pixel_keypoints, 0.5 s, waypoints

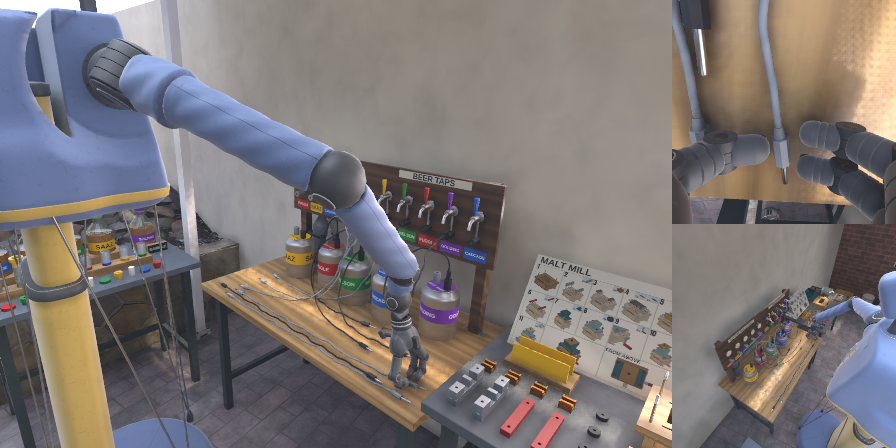R 221 472 1258, 16 97 18, 68 -24 70, 22, tips 0 -23 159, 15 21 160, -15 21 160. Base. Camera 845, 2 -95 -31

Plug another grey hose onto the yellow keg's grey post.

R566681501568739504574732499t500500500i500500500m500500500 B500500501
